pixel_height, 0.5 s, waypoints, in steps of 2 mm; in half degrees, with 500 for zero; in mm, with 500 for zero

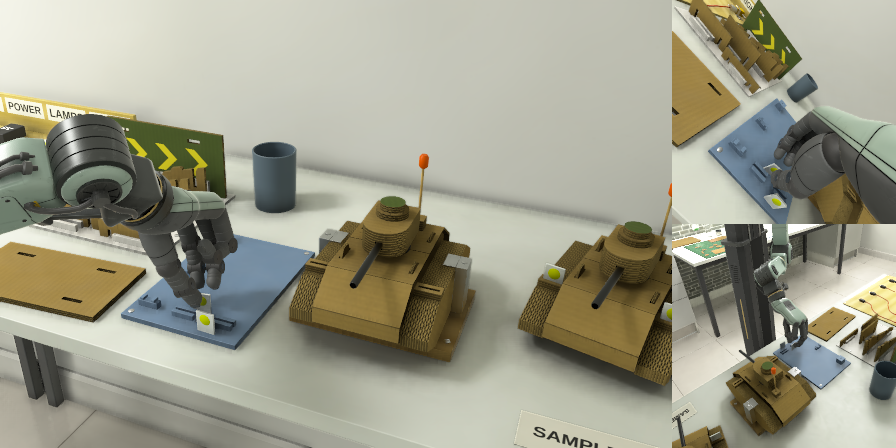R -161 464 712, 22 98 3, 23 -8 97, 16, tips 19 38 149, 31 74 150, 8 74 150, -13 48 80. Camera 1354, 1 47 88, 100 -2 0

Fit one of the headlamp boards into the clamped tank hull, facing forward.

R198289441501501501496t500503500i500496500m500497500r500500500
